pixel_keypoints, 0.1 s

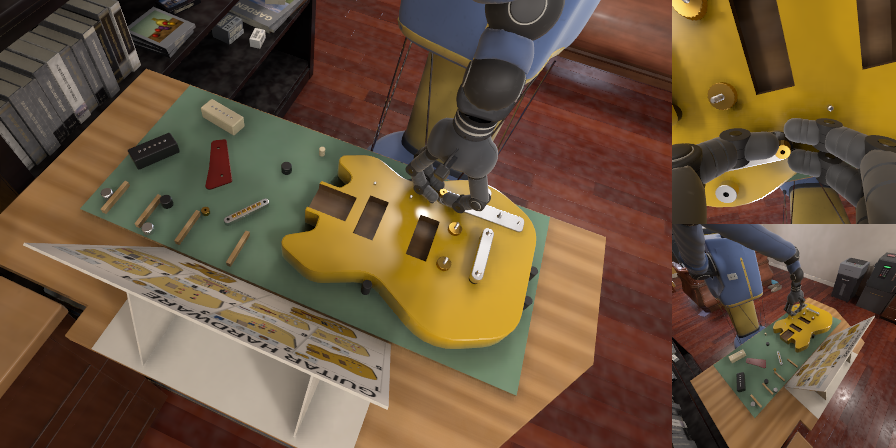R 188 -49 818, -7 53 85, -77 -57 29, 6, tips 0 -16 159, 15 9 160, -15 15 160. Base. Camera 716, 8 -52 -85

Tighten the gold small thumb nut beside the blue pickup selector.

R621391501606462501597451501t500507497i500497497m500494497
